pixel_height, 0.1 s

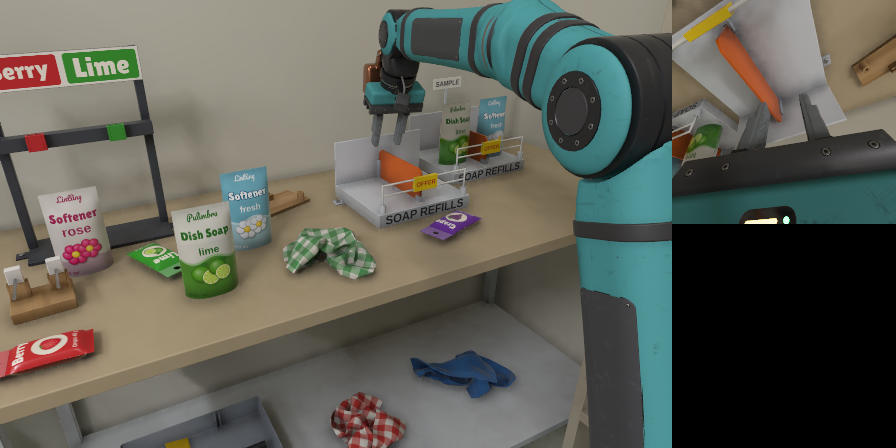R 100 304 1049, -11 95 28, -96 -4 -26, 38. Base. Camera 457, -1 43 90, 100 2 0

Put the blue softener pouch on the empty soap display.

R369128182493523504500 B500500500
